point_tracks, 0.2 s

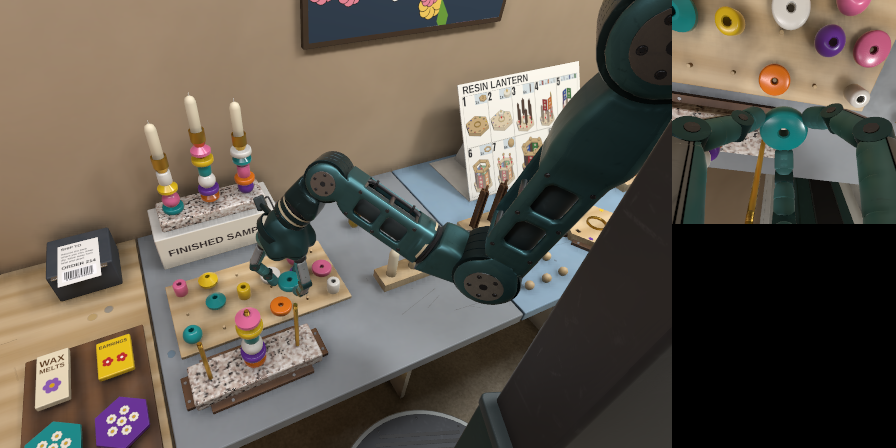R -86 101 793, -3 73 68, 100 -4 8, 38, tips 0 -28 152, 23 14 151, -24 14 152. Base. Camera 730, 3 -73 -68
0: (285.0, 231.0, 0.711)
1: (272.5, 278.4, 0.791)
2: (304.2, 276.8, 0.796)
3: (0.000, -0.028, 0.152)
4: (0.023, 0.014, 0.151)
5: (-0.024, 0.014, 0.152)
base: (0.000, 0.000, 0.000)

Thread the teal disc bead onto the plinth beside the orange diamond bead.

0: (267.5, 224.8, 0.666)
1: (261.1, 277.3, 0.743)
2: (285.8, 273.4, 0.751)
3: (0.000, -0.014, 0.147)
4: (0.007, 0.005, 0.144)
5: (-0.007, 0.004, 0.144)
